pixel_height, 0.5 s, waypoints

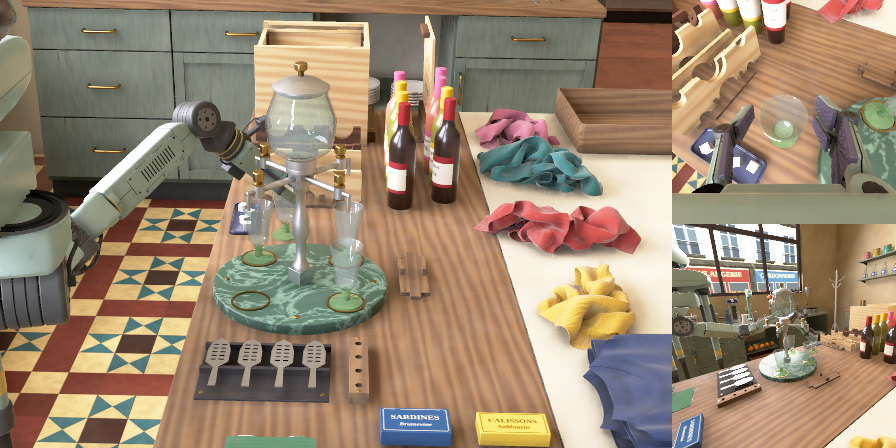R -90 744 1813, 65 67 36, 49 0 -87, 75. Base. Camera 858, 1 42 91, 100 -2 0

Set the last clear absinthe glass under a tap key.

R284184113500500500478 B500500500
